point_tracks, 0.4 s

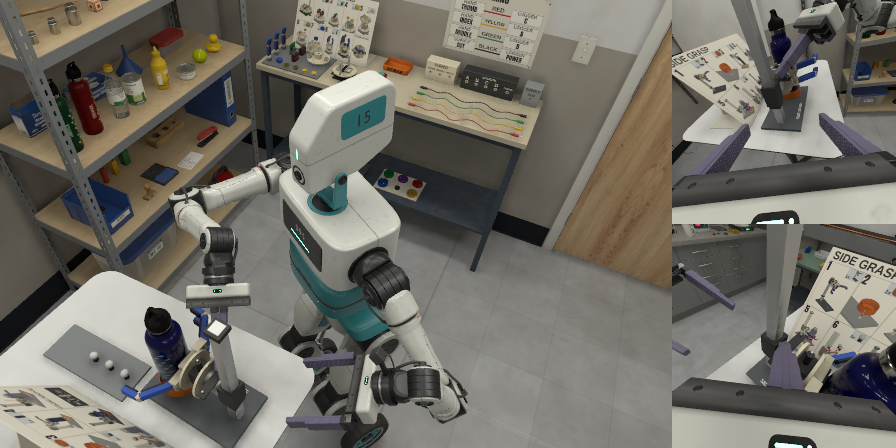R -241 293 1051, 5 99 -14, -99 4 -10, 0. L -70 346 1045, -91 17 38, 20 -63 75, 128. Base. Camera 1134, 4 -69 -72
0: (218.3, 305.1, 1.068)
1: (224.2, 363.0, 1.052)
2: (214.4, 363.6, 1.050)
10: (354.7, 387.5, 0.999)
11: (309.6, 360.2, 1.100)
12: (291.9, 423.3, 0.990)
base: (0.000, 0.000, 0.000)

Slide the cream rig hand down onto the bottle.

0: (218.2, 304.7, 1.067)
1: (224.2, 362.5, 1.054)
2: (214.5, 363.1, 1.052)
10: (351.1, 390.2, 0.991)
11: (304.6, 369.6, 1.079)
12: (290.4, 416.0, 0.998)
